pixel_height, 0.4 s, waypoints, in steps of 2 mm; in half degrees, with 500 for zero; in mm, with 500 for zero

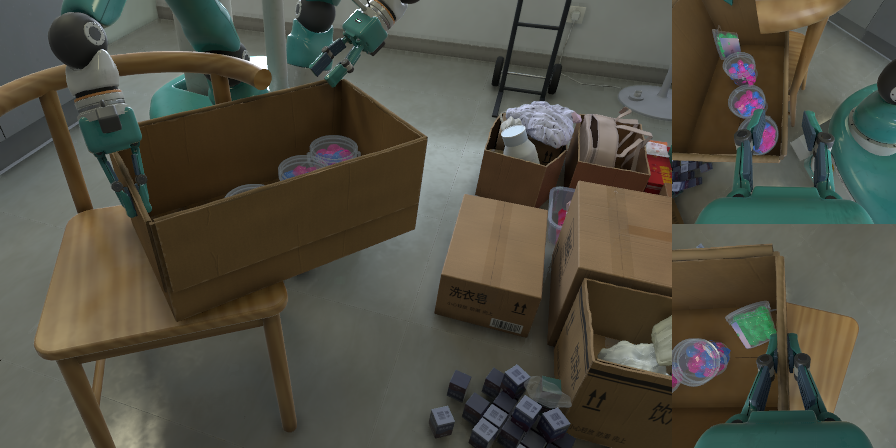R -288 459 605, 25 87 -42, -86 1 -51, 8. L -20 413 967, -69 58 -42, -51 1 86, 48. Camera 1010, 0 63 77, 100 0 0

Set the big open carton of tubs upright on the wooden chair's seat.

R136205275501501500492 L359067300490492518500
